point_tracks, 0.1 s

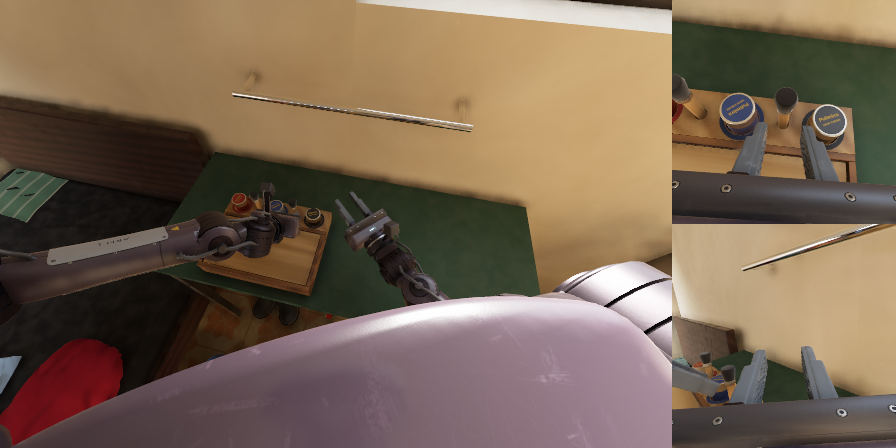R 25 -58 661, -55 -76 34, 83 -47 28, 34. L -130 -25 711, 13 -24 96, 98 16 -10, 33. Base. Camera 723, 0 -51 -86
0: (373.2, 236.8, 0.620)
1: (336.1, 204.8, 0.653)
2: (353.4, 195.3, 0.668)
10: (271.2, 224.8, 0.596)
11: (296.8, 215.4, 0.709)
12: (278.2, 212.3, 0.714)
base: (0.000, 0.000, 0.000)

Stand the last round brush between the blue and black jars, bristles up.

0: (373.2, 236.8, 0.620)
1: (336.1, 204.8, 0.653)
2: (353.4, 195.3, 0.669)
10: (265.1, 226.5, 0.559)
11: (293.0, 216.3, 0.671)
12: (273.5, 213.1, 0.676)
